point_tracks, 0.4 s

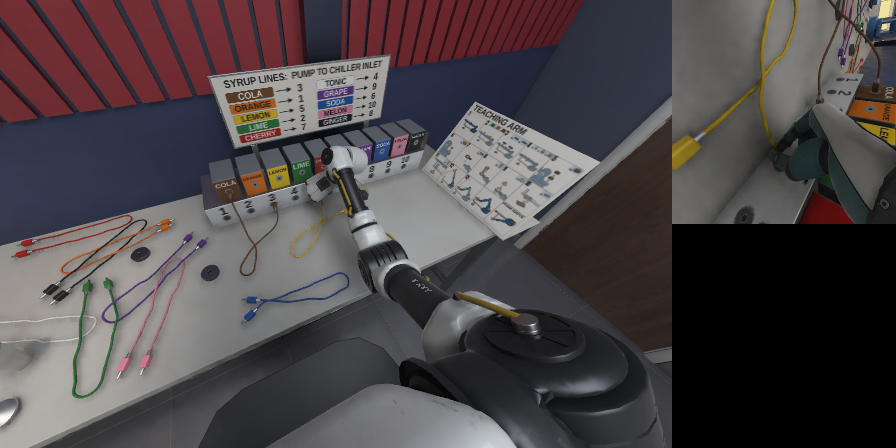R -64 -102 815, -17 3 99, -81 56 -16, 0, tips 20 39 124, 17 54 125, 7 45 63, -10 43 56, -22 41 51. Base. Head -25 48. Camera 600, 1 -65 -76
0: (321.1, 188.9, 0.697)
1: (319.8, 193.5, 0.817)
2: (315.2, 196.4, 0.814)
3: (0.020, 0.039, 0.124)
4: (0.017, 0.054, 0.125)
5: (0.007, 0.045, 0.063)
6: (-0.010, 0.043, 0.056)
7: (-0.022, 0.041, 0.051)
base: (0.000, 0.000, 0.000)
head: (-0.436, 0.838)

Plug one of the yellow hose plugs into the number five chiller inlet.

0: (320.3, 192.0, 0.697)
1: (323.3, 193.8, 0.818)
2: (314.0, 198.9, 0.814)
3: (0.014, 0.022, 0.124)
4: (0.014, 0.070, 0.125)
5: (0.006, 0.044, 0.073)
6: (-0.010, 0.040, 0.065)
7: (-0.021, 0.039, 0.057)
base: (0.001, 0.000, 0.000)
